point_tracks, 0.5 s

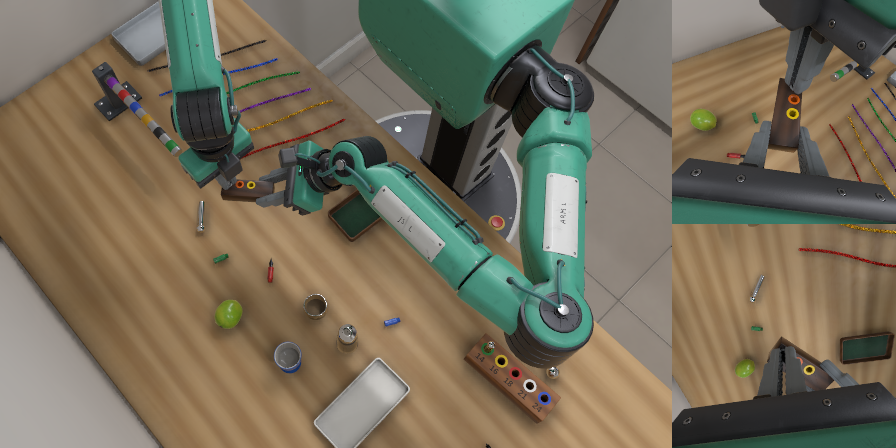R -189 -77 1154, 2 38 92, 75 -62 24, 5. L -123 -58 1170, -76 20 62, 7 -92 38, 31. Camera 2051, -1 -39 -92
0: (213.0, 144.1, 1.043)
1: (220.0, 182.8, 1.151)
2: (231.5, 174.1, 1.157)
10: (315.5, 173.4, 1.095)
11: (266.6, 177.1, 1.180)
12: (263.2, 203.4, 1.160)

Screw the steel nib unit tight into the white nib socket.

0: (213.3, 144.1, 1.043)
1: (217.9, 185.5, 1.149)
2: (233.9, 171.0, 1.159)
10: (315.2, 173.1, 1.095)
11: (265.3, 184.7, 1.174)
12: (264.0, 195.0, 1.166)
